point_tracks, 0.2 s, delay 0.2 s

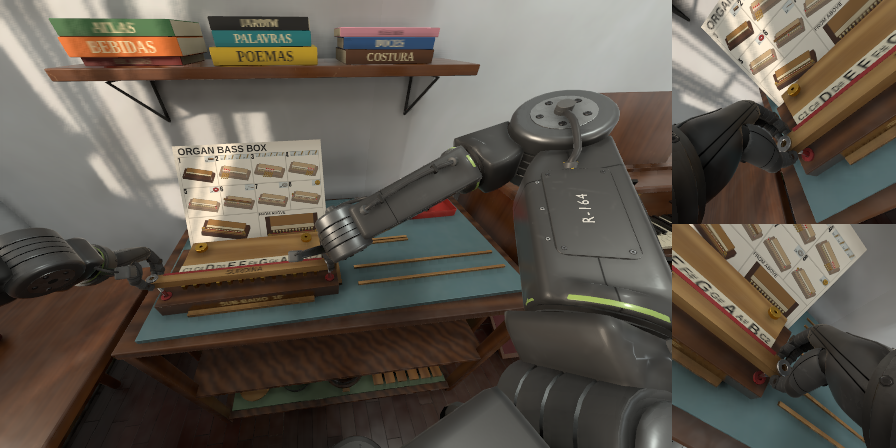R -15 88 520, 0 77 64, -15 -64 76, 17, tips 13 25 104, 20 55 105, 5 54 105, -9 36 47, -18 35 43. L -391 121 479, 0 76 64, 15 64 -76, 17, tips 12 -26 104, 19 -55 105, 5 -56 104, -8 -36 47, -18 -35 43. Base. Head -24 40. Camera 520, 0 -77 -64
0: (327.4, 221.2, 0.443)
1: (329.8, 267.3, 0.506)
2: (327.8, 255.0, 0.534)
3: (0.013, 0.025, 0.104)
4: (0.020, 0.055, 0.105)
5: (0.005, 0.054, 0.105)
6: (-0.009, 0.036, 0.047)
7: (-0.018, 0.035, 0.043)
10: (117.0, 239.3, 0.401)
11: (148.0, 287.1, 0.465)
12: (156.1, 272.7, 0.493)
13: (0.012, -0.026, 0.104)
14: (0.019, -0.055, 0.105)
15: (0.005, -0.056, 0.104)
16: (-0.008, -0.036, 0.047)
17: (-0.018, -0.035, 0.043)
base: (0.000, 0.000, 0.000)
head: (-0.419, 0.697)

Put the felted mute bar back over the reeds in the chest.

0: (327.3, 224.9, 0.449)
1: (329.1, 267.4, 0.518)
2: (328.0, 260.2, 0.535)
3: (0.015, 0.040, 0.099)
4: (0.019, 0.049, 0.103)
5: (0.005, 0.046, 0.102)
6: (-0.009, 0.036, 0.046)
10: (120.7, 242.6, 0.408)
11: (152.4, 286.3, 0.477)
12: (157.1, 277.6, 0.494)
13: (0.014, -0.040, 0.099)
14: (0.018, -0.047, 0.103)
15: (0.005, -0.048, 0.102)
17: (-0.018, -0.034, 0.043)
head: (-0.416, 0.697)
